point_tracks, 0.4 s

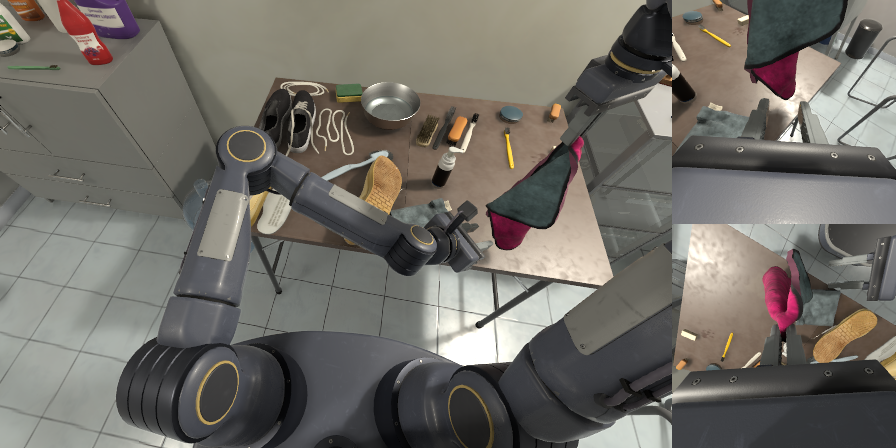R 401 -150 535, 0 53 85, -92 33 -20, 6. L 303 27 672, 80 -8 60, 43 77 -47, 36. Camera 1493, 0 -52 -85
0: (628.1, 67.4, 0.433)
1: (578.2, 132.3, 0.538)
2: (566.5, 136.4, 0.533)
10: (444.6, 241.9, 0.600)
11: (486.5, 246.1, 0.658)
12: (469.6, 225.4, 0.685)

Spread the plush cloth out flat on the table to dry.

0: (628.2, 67.3, 0.433)
1: (578.2, 132.3, 0.538)
2: (566.6, 136.3, 0.533)
